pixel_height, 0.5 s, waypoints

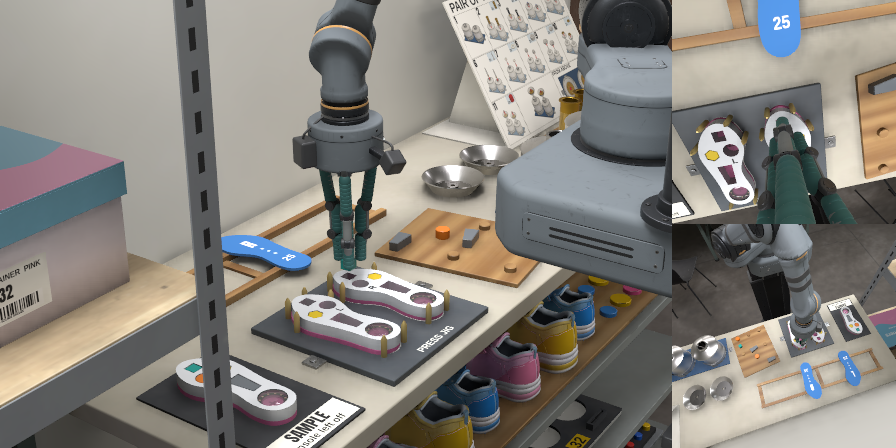R 5 674 1402, 1 100 0, 7 0 100, 19. Camera 740, -1 41 91, 100 2 0

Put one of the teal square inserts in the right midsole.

R348258057499500501496
